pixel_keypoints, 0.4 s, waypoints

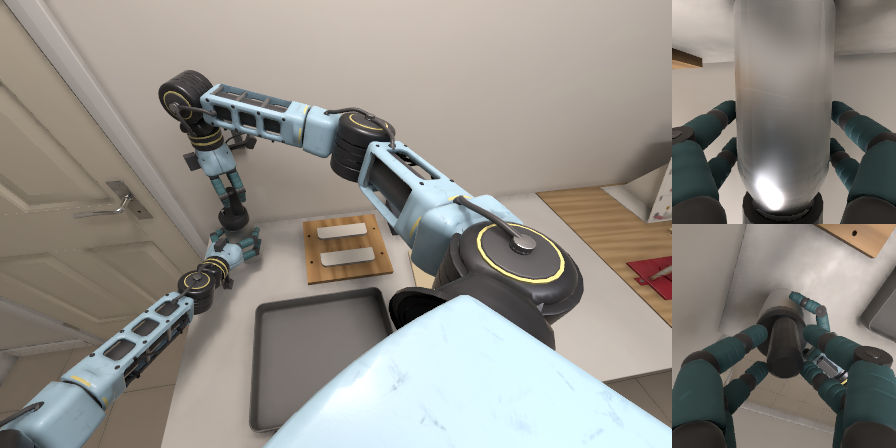R -251 -72 584, 0 65 76, 55 63 -54, 28, tips 19 -21 131, 19 23 131, -19 22 131, -19 -22 131. L -267 33 692, 8 -48 87, -100 -7 5, 71, tips 19 43 131, 19 -44 131, -19 -43 131, -19 43 131. Base. Head -47 49. Camera 643, 0 -65 -76

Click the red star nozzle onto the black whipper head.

R373379478390440478396455485t500499500i500499500m500500500r500501500 L385556502392515501418519502t500485499i499525497m499525497r499475497 B500500500 E502500
